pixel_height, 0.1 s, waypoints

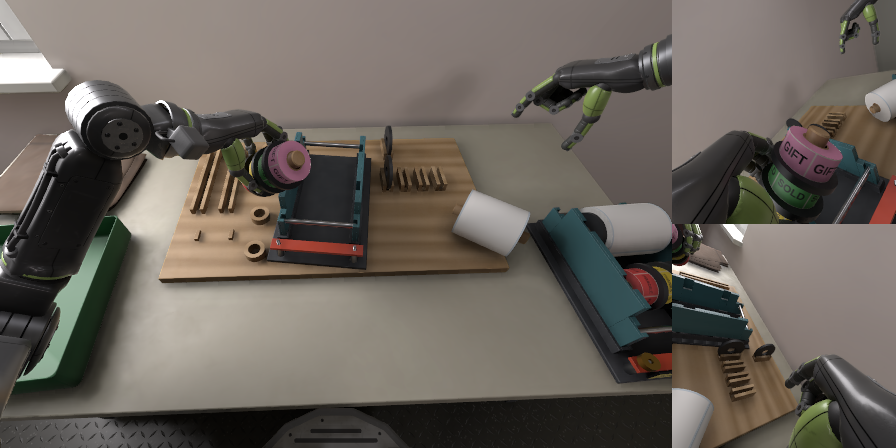R 353 326 470, -18 98 6, -69 -17 71, 56, tips 15 -2 124, 15 95 125, 6 44 74, -10 40 66, -22 39 60. L -105 351 388, 34 94 8, -54 27 -80, 54, tips 16 -13 125, 21 -85 126, 4 -78 125, -13 -80 121, -28 -54 108. Base. Head 0 52. Camera 546, 0 78 62, 100 0 0

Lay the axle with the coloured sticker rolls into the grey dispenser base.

R542125220501500500499t500499500i500500500m500499499r500500500l500500499 L276167195501501510486t501474495i500511500m500509498r500502499l503501499 B500500500
